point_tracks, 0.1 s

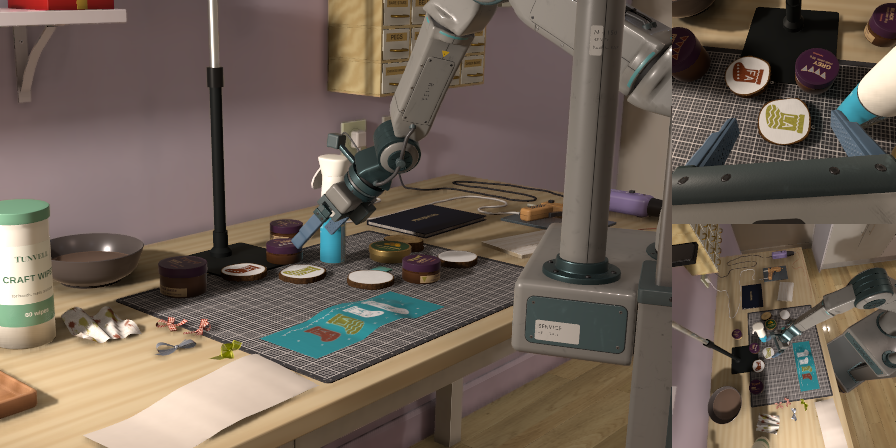R -33 16 1679, -59 63 50, 49 -21 85, 102. Camera 516, 1 -97 -25
0: (357.6, 187.0, 1.619)
1: (297.4, 239.9, 1.627)
2: (333.1, 224.7, 1.730)

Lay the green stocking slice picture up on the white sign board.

0: (356.6, 188.3, 1.620)
1: (296.4, 241.2, 1.628)
2: (332.5, 225.9, 1.731)
